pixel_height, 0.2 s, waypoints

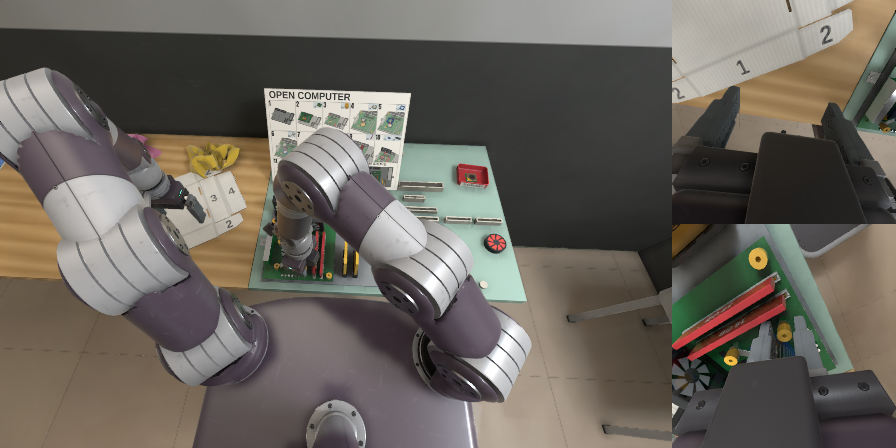R -88 759 284, 0 100 -1, -38 -1 -92, 24. L -400 651 383, 0 100 1, 100 0 -5, 94. Base. Camera 803, 0 88 48, 100 0 0

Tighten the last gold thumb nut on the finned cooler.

R303266044500447500505 L180215152 B500500500
